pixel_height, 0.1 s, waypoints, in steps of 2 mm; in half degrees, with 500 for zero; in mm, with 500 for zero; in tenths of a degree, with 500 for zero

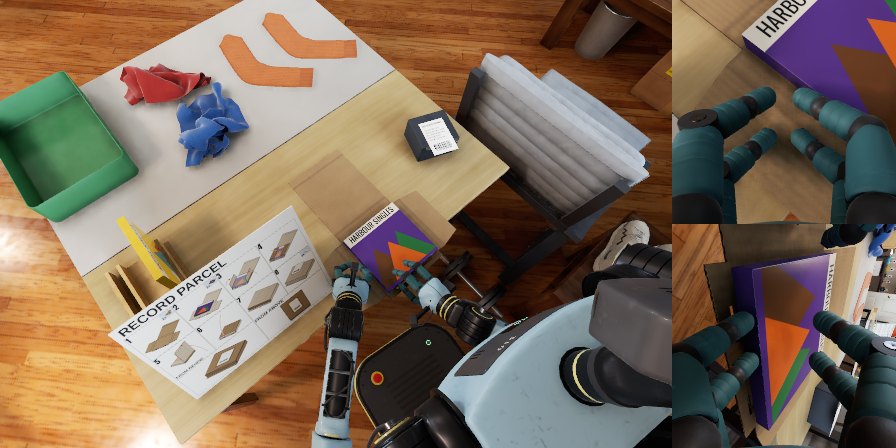R 185 945 256, -55 53 65, -34 -85 41, 42, tips 18 -29 131, 19 29 131, -19 29 131, -19 -29 131. L 53 960 268, 12 70 70, 99 0 -17, 11, tips 18 14 131, 19 -14 131, -19 -14 131, -19 14 131. Base. Camera 1789, 1 92 39, 100 -1 0

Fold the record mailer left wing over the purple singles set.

R407275426500500500499t501501499i500500500m500501499r500500500 L352272411500500500501t500500500i500499500m500497501r500506502 B500500500
